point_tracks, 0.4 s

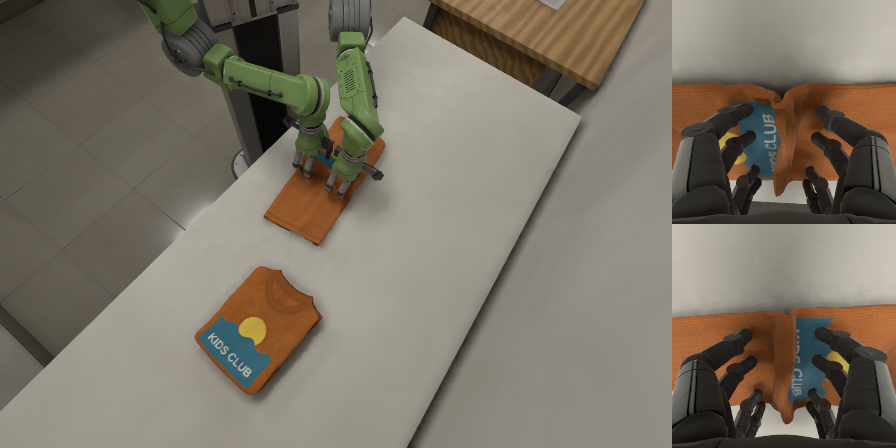R -63 -179 912, -2 40 92, 54 -76 35, 69, tips 18 -42 147, 18 42 147, -18 42 147, -18 -42 146. L 23 -123 898, -13 32 94, -55 77 -33, 68, tips 18 42 147, 18 -42 147, -18 -42 147, -18 42 147. Base. Camera 1622, 8 -36 -93
0: (311.3, 134.8, 0.802)
1: (304.6, 172.6, 0.896)
2: (321.9, 151.4, 0.927)
3: (0.018, -0.042, 0.147)
4: (0.018, 0.042, 0.147)
5: (-0.018, 0.042, 0.147)
6: (-0.018, -0.042, 0.146)
10: (350.2, 158.9, 0.785)
11: (334.6, 191.5, 0.883)
12: (351.1, 169.3, 0.913)
13: (0.018, 0.042, 0.147)
14: (0.018, -0.042, 0.147)
15: (-0.018, -0.042, 0.147)
16: (-0.018, 0.042, 0.147)
base: (0.000, 0.000, 0.000)

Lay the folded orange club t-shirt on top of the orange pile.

0: (311.2, 138.0, 0.811)
1: (304.7, 174.7, 0.907)
2: (321.7, 153.5, 0.936)
3: (0.018, -0.043, 0.147)
6: (-0.018, -0.042, 0.147)
10: (349.5, 161.2, 0.795)
11: (334.1, 193.1, 0.893)
12: (350.5, 171.2, 0.922)
